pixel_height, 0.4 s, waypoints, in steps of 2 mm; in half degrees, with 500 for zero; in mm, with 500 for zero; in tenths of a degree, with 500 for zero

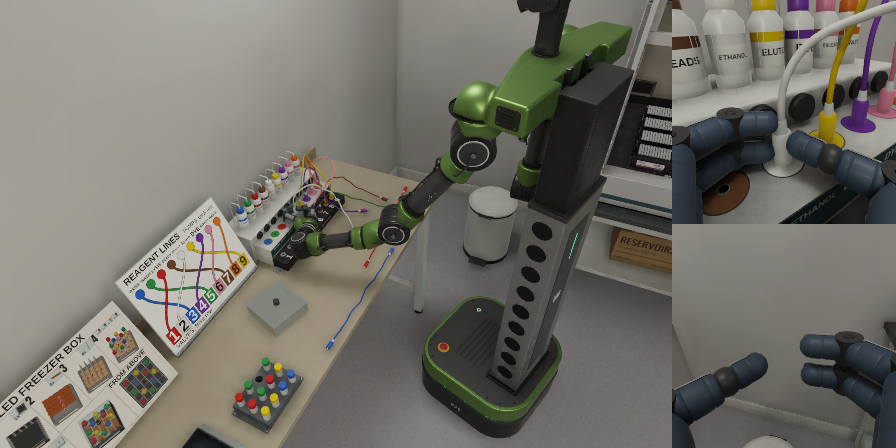R 738 1190 1934, 22 6 97, 97 -8 -21, 22, tips 0 -20 130, 12 19 131, -12 19 131. L -252 1225 1479, -48 4 88, 87 14 47, 6, tips 0 10 125, 12 -12 131, -12 -13 131. Base. Camera 2121, -5 67 74, 100 7 0

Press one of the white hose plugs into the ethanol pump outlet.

R525120465500500500501t500500500i500500500m500500500 L292206449499500500518t500511505i500493500m500492500 B500500500
